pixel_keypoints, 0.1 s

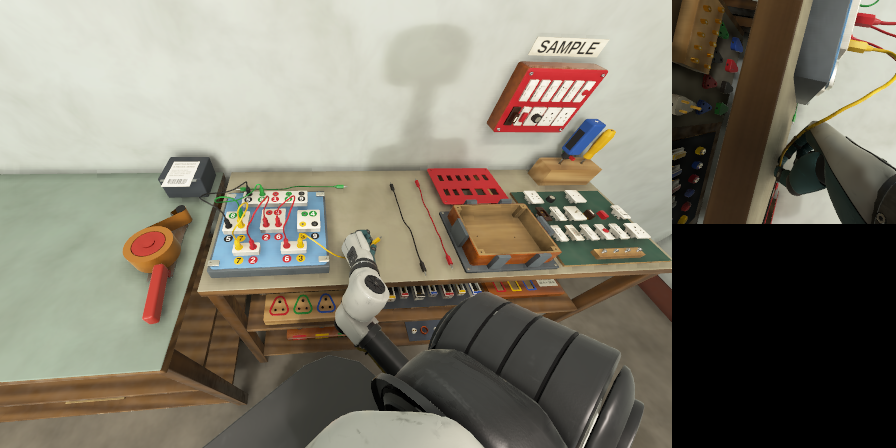R 93 59 700, 58 -16 80, -70 -60 39, 0, tips 14 38 123, 16 56 124, 6 44 69, -10 41 61, -21 40 55. Base. Head -38 46. Camera 579, 5 -64 -77

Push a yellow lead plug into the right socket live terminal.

R510546500535534501530527501t501502500i500500500m500500500r500501499l500500501 B500500500
